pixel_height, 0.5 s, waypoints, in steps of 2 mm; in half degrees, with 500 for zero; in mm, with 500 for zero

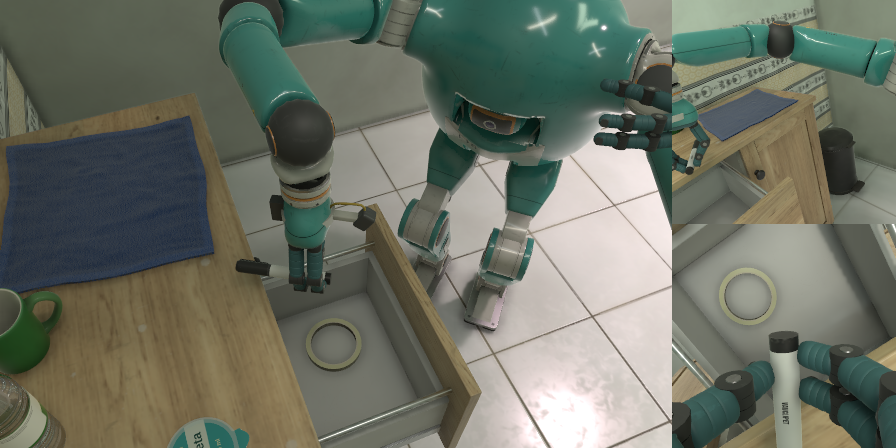R -36 661 440, 3 99 -10, -16 -10 -98, 12, tips 0 -14 146, 12 15 147, -12 15 146. L 339 480 563, -93 9 36, 38 27 89, 126, tips 0 75 145, 12 -74 147, -12 -74 147. Camera 1524, -1 78 62, 100 1 0

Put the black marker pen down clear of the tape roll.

R261262430497457503488t500508497i500494498m500493497 L610106522
